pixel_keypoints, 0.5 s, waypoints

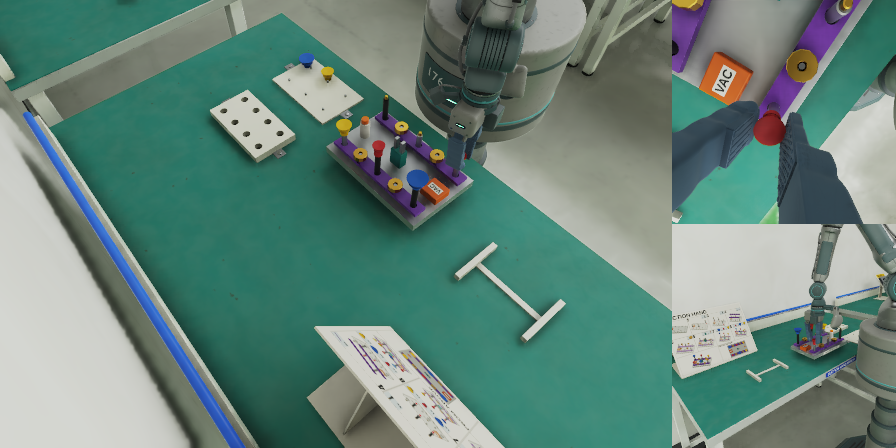R 251 -141 932, 3 54 84, 59 -69 43, 23. Base. Camera 1652, -3 -54 -84

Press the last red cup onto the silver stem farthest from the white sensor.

R637330510622402514627393503 B500500500
